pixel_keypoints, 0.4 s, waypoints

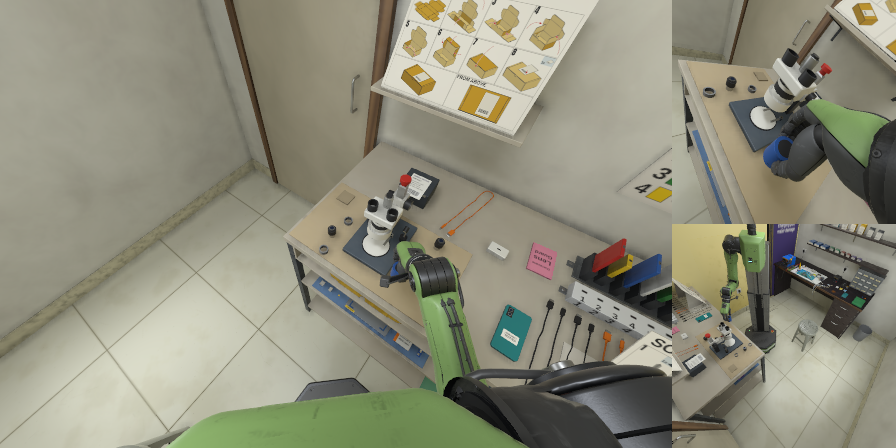R 168 121 710, 0 57 82, 7 -82 57, 32, tips 15 23 124, 23 70 125, 6 70 125, -10 42 56. Base. Camera 822, 0 -58 -82

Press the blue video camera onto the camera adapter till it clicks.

R572513490563560497562541486t503534488i498482494m500483493r500500501 B500500500
